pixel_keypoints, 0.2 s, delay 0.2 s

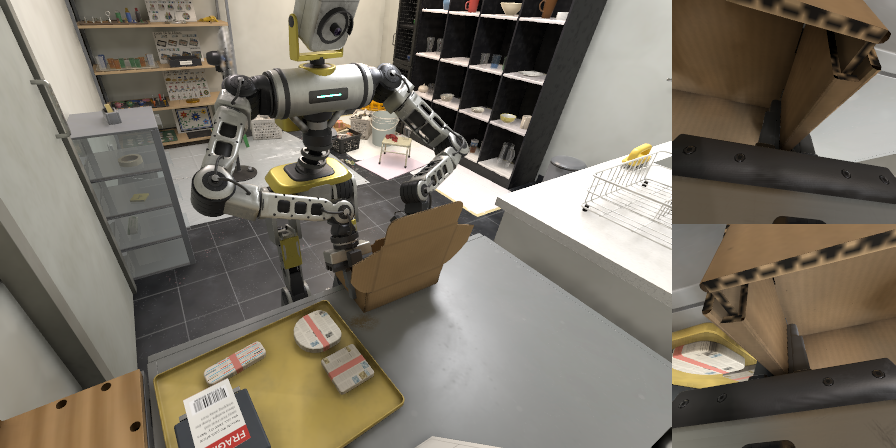R 50 171 846, 20 97 15, 89 -25 39, 9. L 253 116 929, 21 97 14, 88 -25 40, 10. Base. Camera 1451, 2 -82 -57

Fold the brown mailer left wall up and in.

R509542516515611518522606515 L581509515591569514585572517 B500500500
